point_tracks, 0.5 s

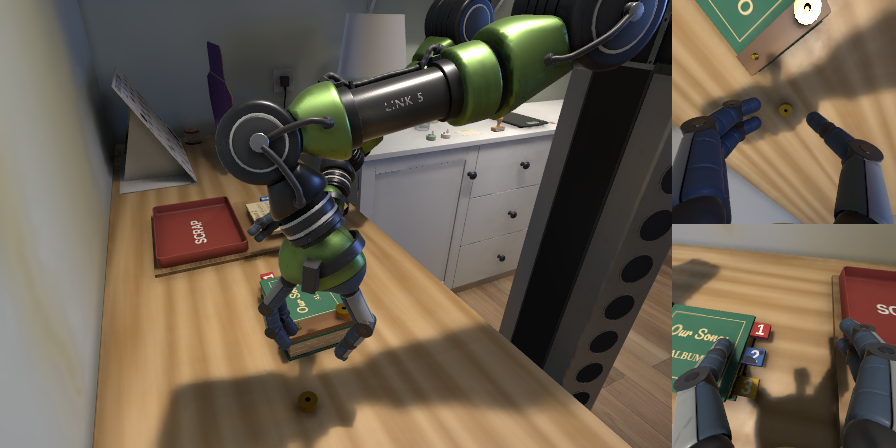R -104 47 693, -70 70 -14, -59 -47 66, 120, tips 0 -69 146, 12 68 147, -12 68 147. L -25 135 461, -10 87 49, 95 22 -20, 50, tips 0 34 145, 12 -33 146, -12 -33 146. Base. Camera 423, 2 -88 -47
0: (324.1, 202.6, 0.710)
1: (296.9, 271.4, 0.647)
2: (257.2, 230.7, 0.739)
3: (0.000, -0.069, 0.146)
4: (0.012, 0.068, 0.147)
5: (-0.012, 0.068, 0.147)
10: (321.8, 253.5, 0.402)
11: (342.3, 347.1, 0.454)
12: (285.9, 330.4, 0.468)
13: (0.000, 0.034, 0.145)
14: (0.012, -0.033, 0.146)
15: (-0.012, -0.033, 0.146)
base: (0.000, 0.000, 0.000)

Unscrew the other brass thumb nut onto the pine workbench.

0: (325.8, 207.1, 0.713)
1: (297.8, 276.4, 0.657)
2: (259.3, 233.5, 0.742)
3: (0.000, -0.066, 0.146)
4: (0.012, 0.068, 0.146)
5: (-0.012, 0.068, 0.146)
10: (330.9, 233.9, 0.437)
11: (334.0, 332.9, 0.473)
12: (324.4, 293.3, 0.530)
